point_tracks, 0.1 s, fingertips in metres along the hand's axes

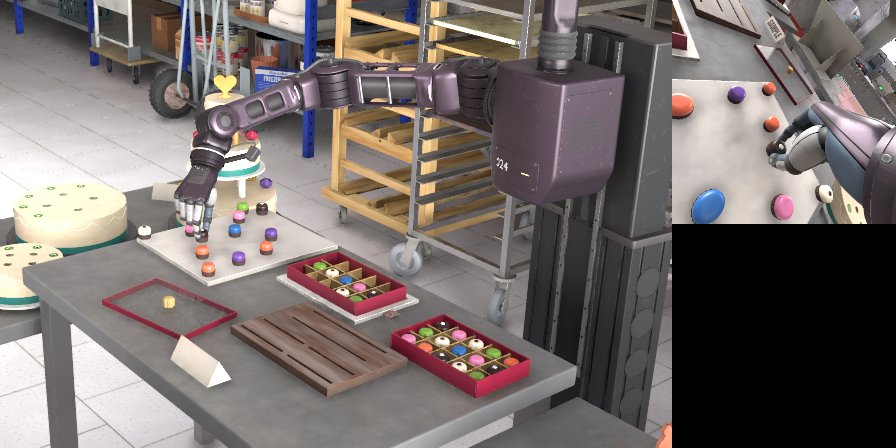R -247 11 2067, -3 93 37, -33 34 -88, 10, tips 12 23 105, 12 55 105, 6 36 59, -8 34 53, -18 33 48. Base. Camera 828, 3 -93 -37
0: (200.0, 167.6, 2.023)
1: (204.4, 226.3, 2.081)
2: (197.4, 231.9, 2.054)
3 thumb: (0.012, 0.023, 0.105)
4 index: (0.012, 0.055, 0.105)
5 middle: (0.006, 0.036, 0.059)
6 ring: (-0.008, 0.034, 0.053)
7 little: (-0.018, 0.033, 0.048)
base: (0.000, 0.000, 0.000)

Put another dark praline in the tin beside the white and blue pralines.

0: (200.4, 163.4, 2.019)
1: (203.6, 223.3, 2.073)
2: (198.8, 227.0, 2.055)
3 thumb: (0.013, 0.028, 0.104)
4 index: (0.013, 0.053, 0.105)
5 middle: (0.005, 0.036, 0.060)
